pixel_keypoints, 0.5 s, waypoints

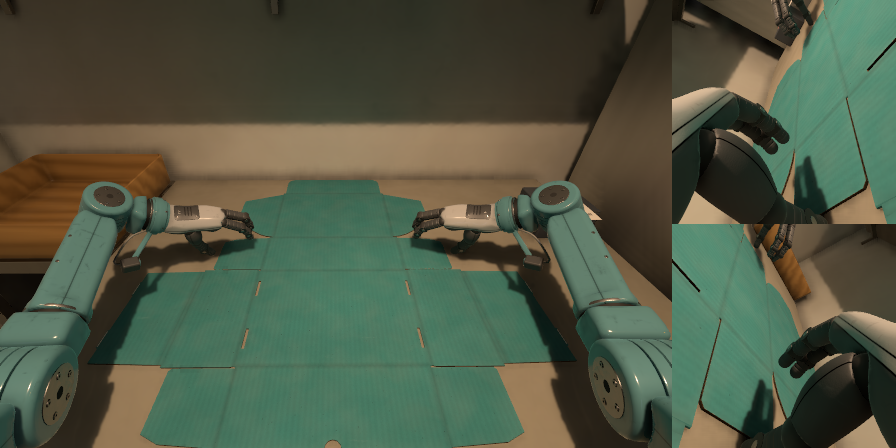R 213 36 668, -25 48 84, -91 -41 -3, 73, tips 15 2 125, 21 91 125, 4 91 125. L -224 38 663, 24 48 84, -91 42 2, 73, tips 15 -2 125, 21 -91 125, 4 -91 125. Base. Head 0 36. Camera 450, 0 -81 -58

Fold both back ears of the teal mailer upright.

R631489516619545514576517513t500500500i500500501m500500500 L360493515373548514415519513t500500500i500500501m500500500 B500501500 E500501
